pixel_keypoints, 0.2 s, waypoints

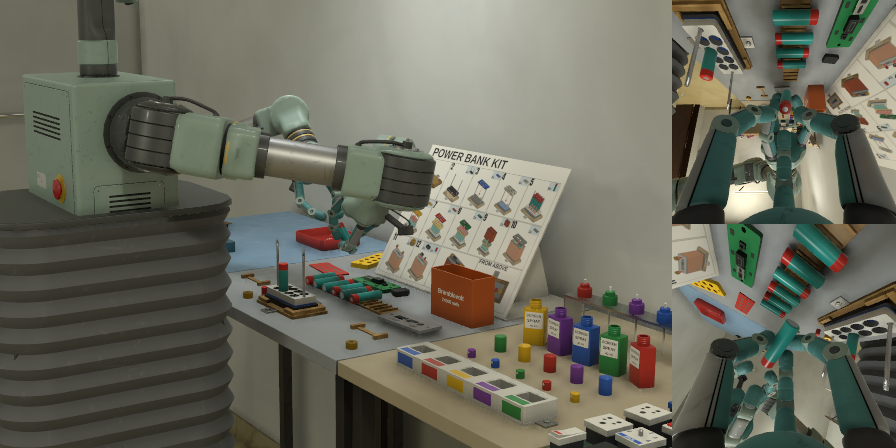R 18 27 2133, -35 60 72, -84 15 -53, 17, tips 0 -20 147, 11 9 146, -11 9 146. L -9 -28 2170, 37 82 -44, 57 18 81, 26, tips 0 21 147, 18 -10 147, -18 -10 147. Base. Camera 577, -1 -98 -20

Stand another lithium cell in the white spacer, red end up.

R531462500512516498503518502t500508497i497494498m504495497 L475407500502483499491477501t500500500i500500500m501500500 B500500500
